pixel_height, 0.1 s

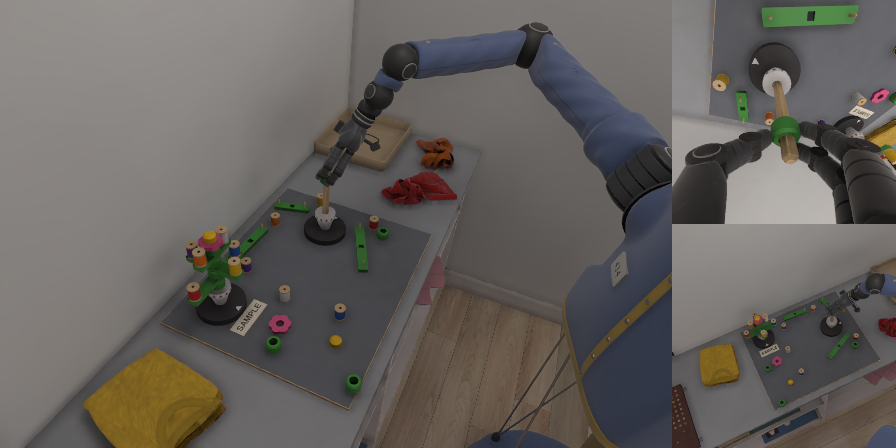R 3 763 1116, -49 86 -11, -5 -16 -99, 28, tips 0 -26 176, 15 27 178, -15 21 176. Base. Camera 987, 3 65 76, 100 -4 0

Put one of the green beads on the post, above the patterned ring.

R324184185500500500485t500506498i500490497m500500500 B500500500
